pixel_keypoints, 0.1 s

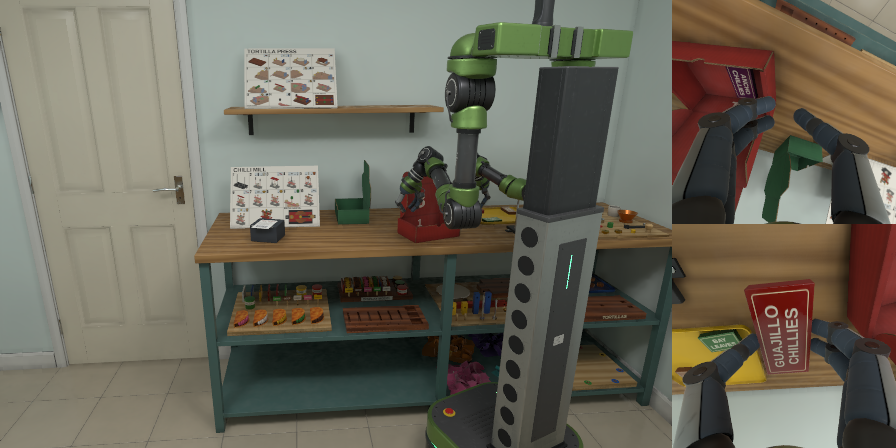R 627 -84 2098, -5 85 52, -99 3 -15, 51, tips 0 -34 145, 12 35 146, -12 34 147. L 294 -65 1887, -1 76 65, -94 22 -27, 20, tips 0 19 146, 12 -18 146, -12 -17 146. Base. Camera 1542, -1 -95 -30

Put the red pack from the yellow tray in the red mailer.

R636439476635474479623475475t500509499i500493499m500492499 L574439500t500500500i500501500m500500501 B500500500
